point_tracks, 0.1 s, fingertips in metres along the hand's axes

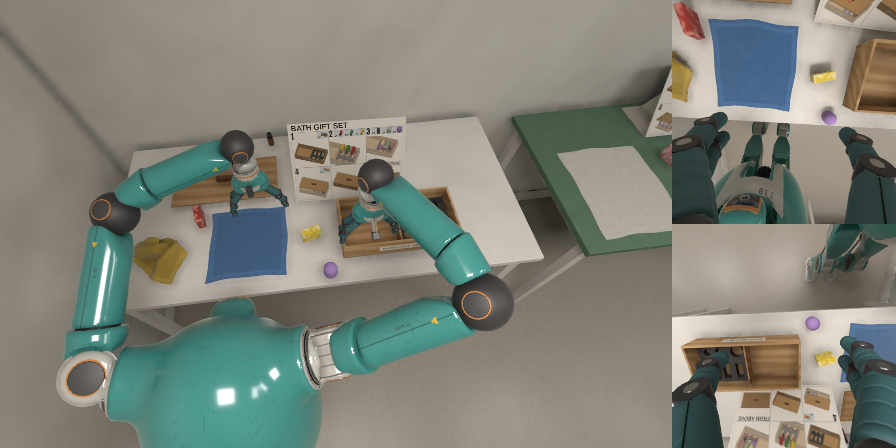R 85 23 877, 2 50 86, -99 12 -5, 123, tips 0 -71 146, 12 69 147, -12 69 147. L -212 -50 935, 1 50 87, 99 -12 5, 123, tips 0 71 146, 12 -70 147, -12 -70 147. Base. Camera 1101, -2 -50 -86
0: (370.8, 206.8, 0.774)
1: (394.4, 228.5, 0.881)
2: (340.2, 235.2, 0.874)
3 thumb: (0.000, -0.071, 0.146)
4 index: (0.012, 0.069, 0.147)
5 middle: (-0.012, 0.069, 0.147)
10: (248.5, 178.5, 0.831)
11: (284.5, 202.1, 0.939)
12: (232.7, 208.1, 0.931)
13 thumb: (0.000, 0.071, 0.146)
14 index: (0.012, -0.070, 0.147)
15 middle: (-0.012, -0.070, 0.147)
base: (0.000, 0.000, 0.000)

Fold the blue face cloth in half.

0: (370.5, 213.5, 0.795)
1: (389.6, 232.5, 0.905)
2: (344.7, 241.7, 0.893)
3 thumb: (0.000, -0.061, 0.145)
4 index: (0.012, 0.058, 0.146)
5 middle: (-0.012, 0.058, 0.146)
10: (244.0, 182.8, 0.838)
11: (276.6, 204.5, 0.948)
12: (232.3, 212.9, 0.936)
13 thumb: (0.000, 0.061, 0.146)
14 index: (0.012, -0.059, 0.147)
15 middle: (-0.012, -0.059, 0.147)
